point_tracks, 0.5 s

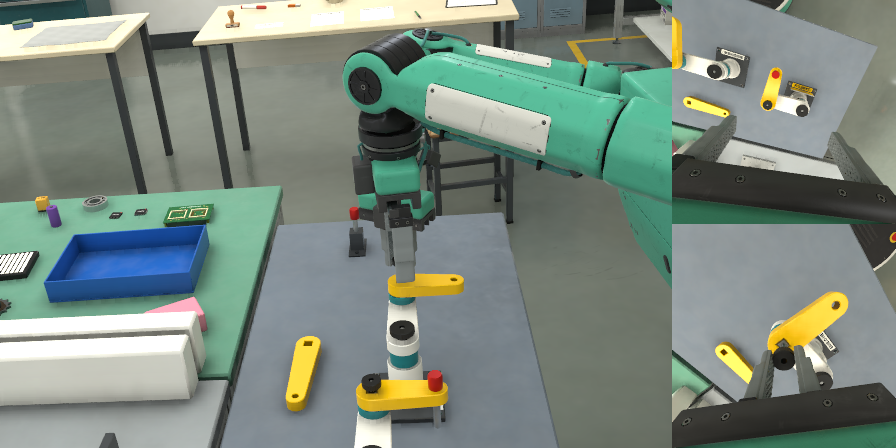R 103 56 1337, 10 88 47, 84 18 -51, 24. L 74 24 977, 10 88 47, 5 47 -88, 110. Base. Camera 888, -10 -88 -47
0: (394.2, 191.2, 1.281)
1: (387.2, 255.5, 1.348)
2: (411.5, 261.1, 1.326)
10: (390.8, 149.7, 0.920)
11: (404.6, 272.7, 0.920)
12: (392.1, 217.9, 1.034)
base: (0.000, 0.000, 0.000)

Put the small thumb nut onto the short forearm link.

0: (394.0, 201.8, 1.289)
1: (393.5, 266.7, 1.351)
2: (404.4, 269.3, 1.340)
10: (390.9, 149.5, 0.921)
11: (404.5, 272.6, 0.920)
12: (392.0, 217.9, 1.035)
